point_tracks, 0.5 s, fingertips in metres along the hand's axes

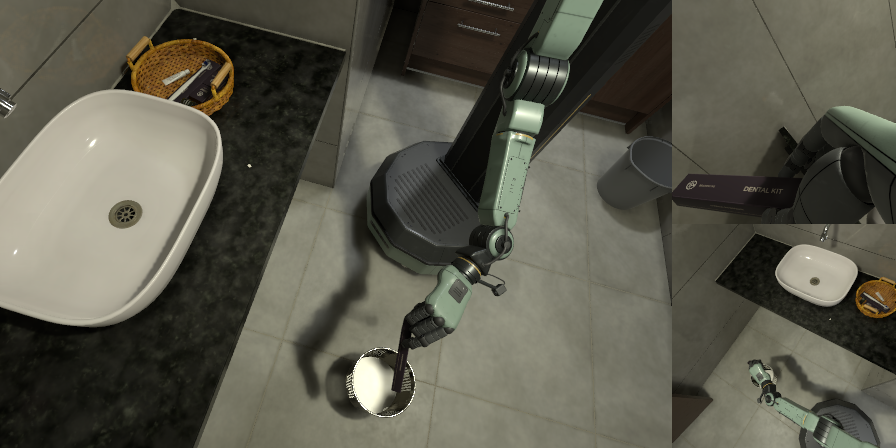R 161 236 790, -64 60 47, -30 37 -88, 19, tips 20 30 148, 20 83 150, 8 54 76, -13 51 68. Camera 1485, 8 -43 -90
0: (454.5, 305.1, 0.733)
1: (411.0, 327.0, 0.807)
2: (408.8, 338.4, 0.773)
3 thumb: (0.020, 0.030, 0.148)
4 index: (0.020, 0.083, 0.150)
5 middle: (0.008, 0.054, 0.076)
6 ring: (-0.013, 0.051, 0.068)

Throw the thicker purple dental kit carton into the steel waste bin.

0: (472.7, 327.0, 0.740)
1: (425.1, 347.5, 0.804)
2: (425.8, 356.0, 0.784)
3 thumb: (0.020, 0.038, 0.147)
4 index: (0.021, 0.075, 0.149)
5 middle: (0.008, 0.053, 0.077)
